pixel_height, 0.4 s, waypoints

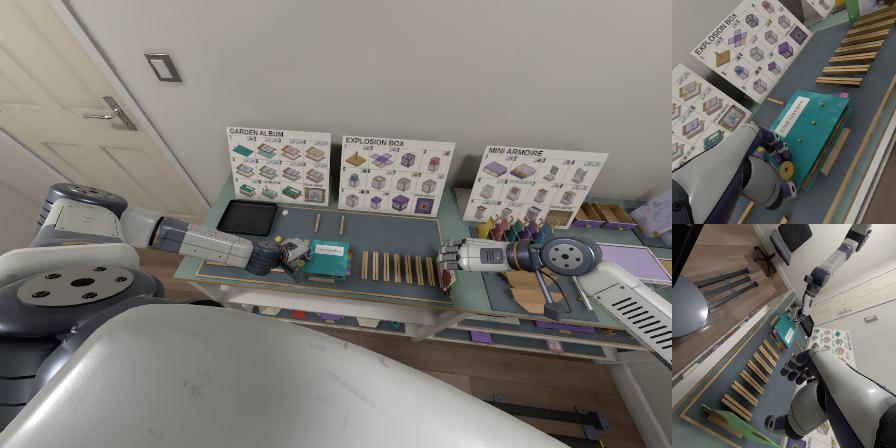R 326 549 252, 6 93 35, -99 2 11, 60, tips 15 9 125, 21 84 125, 4 84 125, -12 85 122, -27 87 109. L -119 705 333, 0 100 -1, -55 -1 -83, 28, tips 15 -25 124, 24 -68 125, 6 -68 125, -10 -42 57, -22 -42 51. Base. Head 21 55. Camera 771, 0 82 58, 100 0 0

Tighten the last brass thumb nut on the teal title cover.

R458264222500500500499t500500500i500500500m500500500r500500500l500500500 L300262066501393500502t500501500i500499500m500499500r500502507l500502504 B500500500 E500500
